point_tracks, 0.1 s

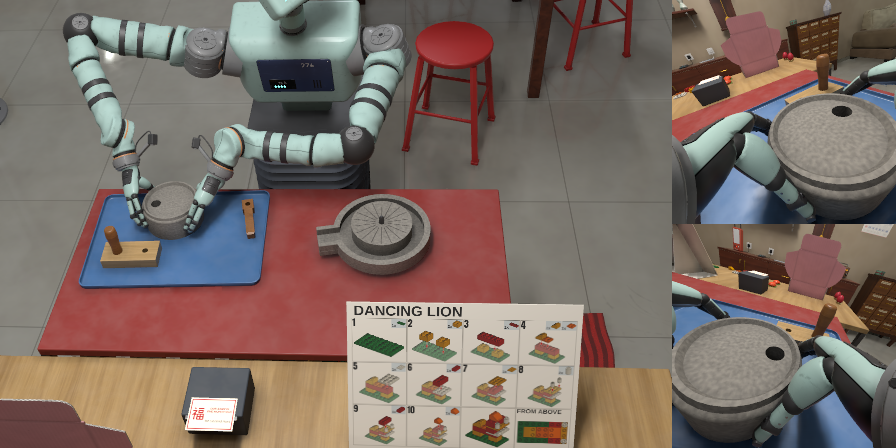R -443 -38 1939, 56 66 51, -24 71 -66, 81, tips 6 -16 100, 15 94 102, 4 90 105. L -346 -28 1920, -46 56 69, 13 -72 68, 81, tips 7 15 101, 15 -93 102, 3 -90 105. Base. Camera 1383, -6 -69 -72
0: (119.1, 173.6, 1.878)
1: (161.3, 193.3, 1.972)
2: (145.1, 222.2, 1.906)
3: (0.006, -0.016, 0.100)
4: (0.015, 0.094, 0.102)
5: (0.004, 0.090, 0.105)
10: (209.0, 181.7, 1.838)
11: (196.8, 197.0, 1.955)
12: (186.1, 226.6, 1.886)
13: (0.007, 0.015, 0.101)
14: (0.015, -0.093, 0.102)
15: (0.003, -0.090, 0.105)
base: (0.000, 0.000, 0.000)

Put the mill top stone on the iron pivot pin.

0: (122.0, 172.9, 1.874)
1: (163.7, 192.9, 1.968)
2: (147.9, 221.5, 1.903)
3: (0.026, 0.000, 0.105)
4: (0.021, 0.080, 0.106)
5: (0.003, 0.090, 0.105)
10: (206.4, 180.4, 1.838)
11: (194.4, 196.1, 1.954)
12: (183.8, 225.0, 1.887)
13: (0.024, 0.003, 0.106)
14: (0.021, -0.083, 0.107)
15: (0.003, -0.089, 0.105)
